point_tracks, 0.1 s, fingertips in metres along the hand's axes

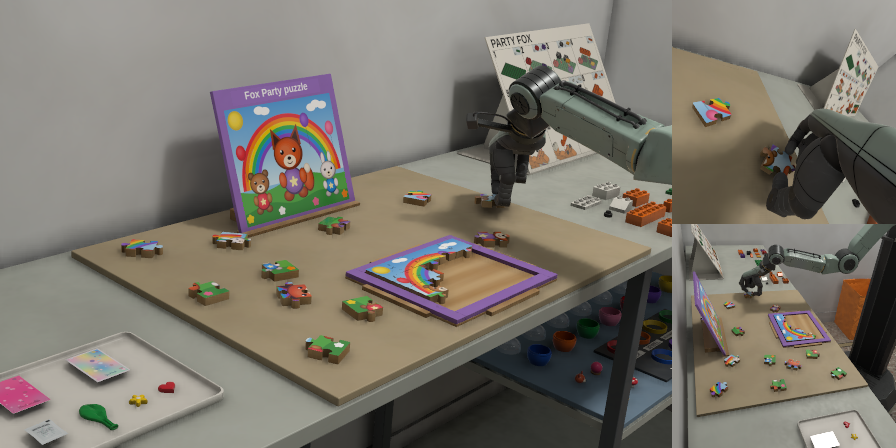R 296 -42 1765, -6 93 35, 5 -35 94, 20, tips 22 28 129, 23 83 131, 8 52 82, -13 48 73. Base. Camera 585, 6 -94 -35
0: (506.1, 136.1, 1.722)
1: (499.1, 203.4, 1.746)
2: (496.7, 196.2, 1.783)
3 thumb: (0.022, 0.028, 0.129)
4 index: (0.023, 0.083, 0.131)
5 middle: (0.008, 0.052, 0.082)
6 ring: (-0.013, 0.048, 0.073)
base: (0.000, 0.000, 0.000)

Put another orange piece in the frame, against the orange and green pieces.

0: (505.1, 127.4, 1.691)
1: (497.9, 194.7, 1.722)
2: (495.6, 190.1, 1.746)
3 thumb: (0.023, 0.037, 0.126)
4 index: (0.025, 0.072, 0.127)
5 middle: (0.008, 0.052, 0.080)
6 ring: (-0.013, 0.049, 0.071)
